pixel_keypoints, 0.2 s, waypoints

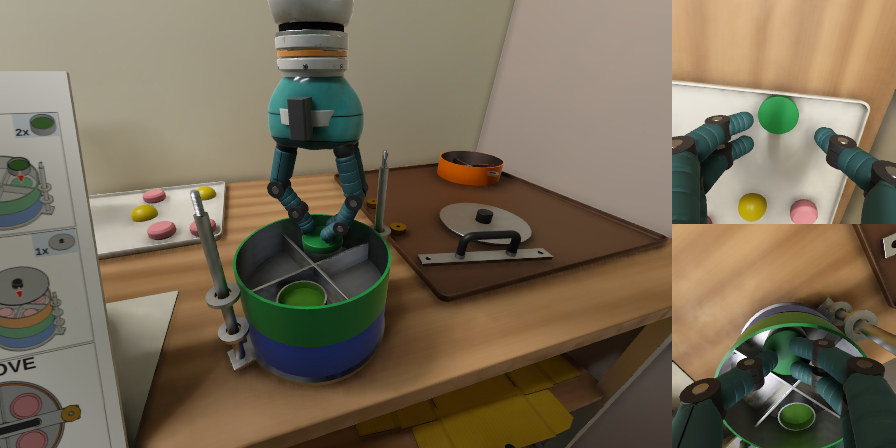R -19 -1 307, 0 87 50, 97 12 -21, 9, tips 0 -14 145, 12 13 146, -12 13 146. L -536 -59 486, 0 86 51, -37 -48 80, 52, tips 0 35 146, 12 -34 147, -12 -34 147. Base. Head 30 30. Camera 259, 0 -87 -50

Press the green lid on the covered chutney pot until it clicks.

R479331502469497502498502499t500499500i500500500m500500500 L160344500213438504191462496t500499500i500500500m500500500
